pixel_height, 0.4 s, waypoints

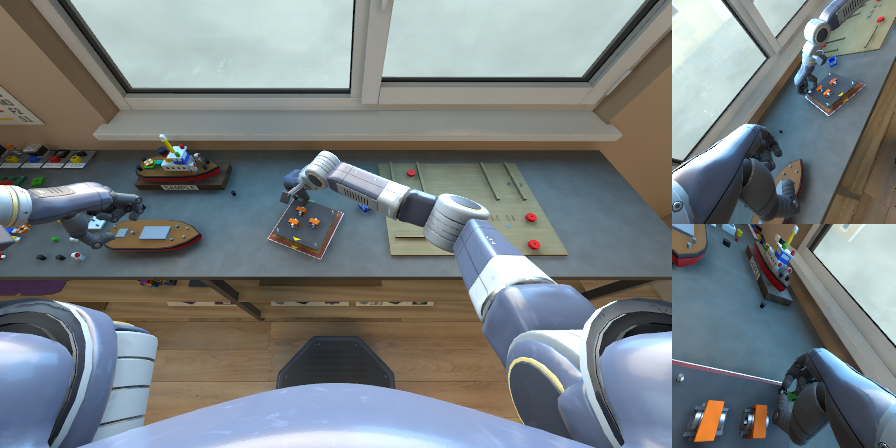R -123 597 475, -2 100 3, -71 -3 70, 3, tips 18 34 106, 19 58 108, 6 45 65, -10 42 57, -22 41 52. L -418 398 241, 1 100 0, -48 0 -88, 21, tips 17 -22 107, 17 -72 108, 6 -43 74, -10 -40 66, -21 -39 60. Base. Head 0 57. Camera 630, 0 84 54, 100 0 0

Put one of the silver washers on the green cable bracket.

R297199029499499500497t500503498i501496498m500500500r500499501l500500500 L125228232500500500501t500500500i500501501m500500501r500500500l500500498 B500500500
